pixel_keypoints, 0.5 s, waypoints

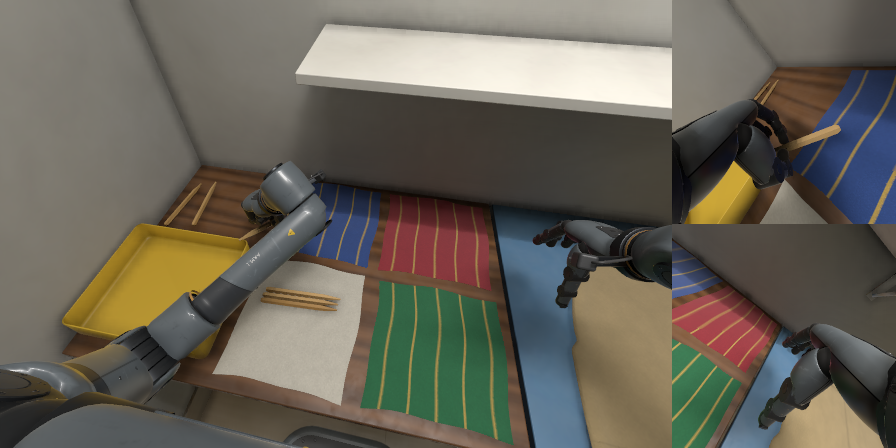R 370 74 511, 0 63 77, 21 -76 62, 96, tips 17 -13 122, 29 106 123, 6 107 125, -18 107 121. L -153 -1 721, 2 63 77, 79 47 -40, 0, tips 17 -34 107, 25 -55 109, 6 -44 65, -13 -42 58. Base. Head 11 50. Camera 628, 0 -64 -77

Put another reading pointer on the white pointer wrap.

Rt500500500 L446501431455557436454547443t501497499i500504498m500500500r500500500
